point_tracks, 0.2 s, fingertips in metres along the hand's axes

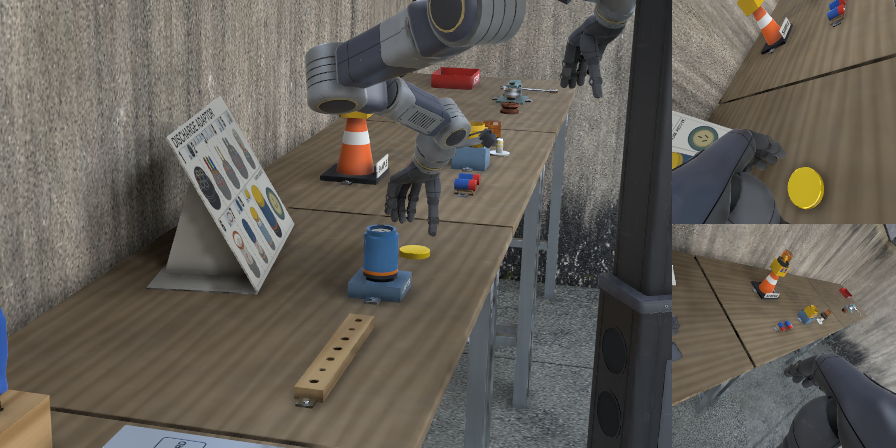R 436 -244 1985, -2 96 27, -25 -27 93, 96, tips 15 -12 123, 21 106 124, 4 106 125, -13 107 122, -28 104 102. L 156 -4 2083, -1 96 27, 39 25 -88, 84, tips 15 3 124, 21 -96 126, 4 -97 126, -13 -97 122, -28 -96 107. Base. Camera 1494, 1 -96 -27
0: (586.2, 16.7, 1.953)
1: (596.3, 90.4, 1.931)
2: (566.4, 80.3, 2.039)
3 thumb: (0.015, -0.012, 0.123)
4 index: (0.021, 0.106, 0.124)
5 middle: (0.004, 0.106, 0.125)
6 ring: (-0.013, 0.107, 0.122)
7 little: (-0.028, 0.104, 0.102)
10: (420.8, 157.9, 2.050)
11: (432.1, 228.2, 2.037)
12: (406.3, 214.2, 2.129)
13 thumb: (0.015, 0.003, 0.124)
14 index: (0.021, -0.096, 0.126)
15 middle: (0.004, -0.097, 0.126)
16 ring: (-0.013, -0.097, 0.122)
17 little: (-0.028, -0.096, 0.107)
base: (0.000, 0.000, 0.000)

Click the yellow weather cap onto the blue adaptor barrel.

0: (586.2, 16.7, 1.953)
1: (596.4, 90.4, 1.931)
2: (566.4, 80.3, 2.039)
10: (418.3, 164.3, 2.066)
11: (431.1, 234.0, 2.055)
12: (400.9, 219.9, 2.143)
14 index: (0.021, -0.097, 0.126)
16 ring: (-0.013, -0.096, 0.122)
17 little: (-0.028, -0.097, 0.107)
